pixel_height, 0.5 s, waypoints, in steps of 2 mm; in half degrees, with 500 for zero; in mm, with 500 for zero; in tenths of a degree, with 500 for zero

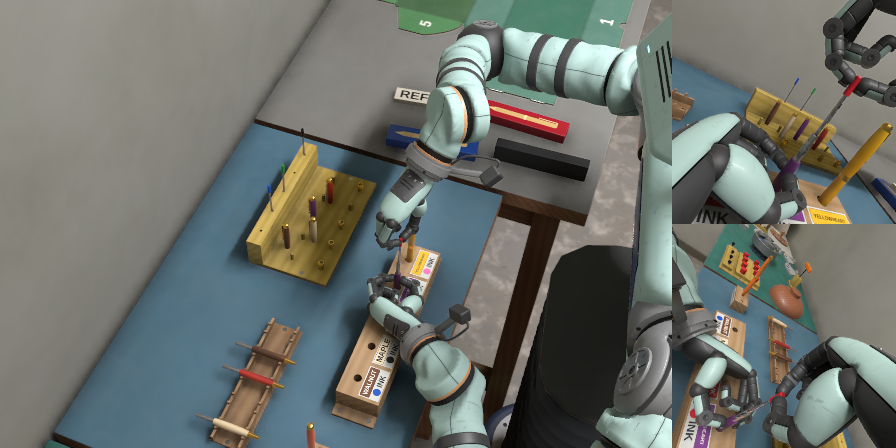R 82 999 754, -3 100 -9, -79 -8 -61, 0, tips 15 30 90, 16 44 92, 6 36 57. L 86 1084 758, 19 23 95, 98 -1 -20, 0, tips 15 -29 90, 16 -47 92, 5 -37 54. Base. Camera 1999, 0 78 62, 100 0 0

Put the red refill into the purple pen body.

R395258484500500500501t501502499i500498499m500500500 L396276458500500500499t501496499i501504498m500500500 B500500500
